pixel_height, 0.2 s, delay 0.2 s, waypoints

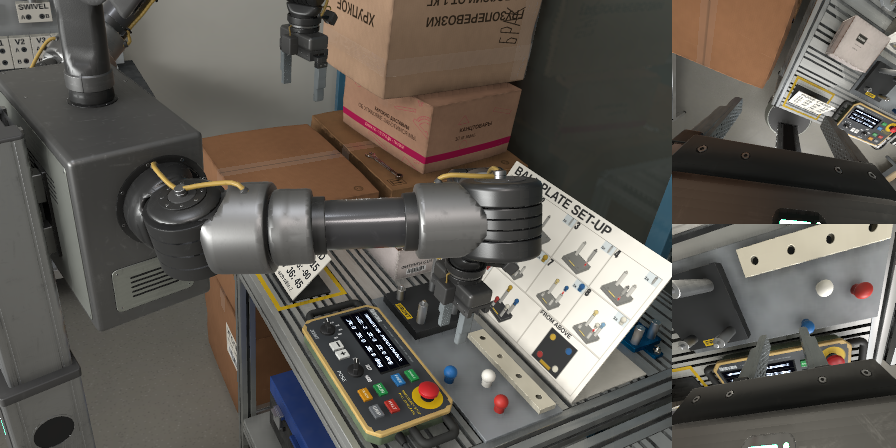R 259 765 885, 0 100 0, 44 0 -90, 42. L -44 485 1324, 0 100 0, 61 0 -79, 110. Base. Camera 862, 3 53 85, 100 -6 0

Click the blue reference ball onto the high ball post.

R452356066501500500500 L301085377 B500500500
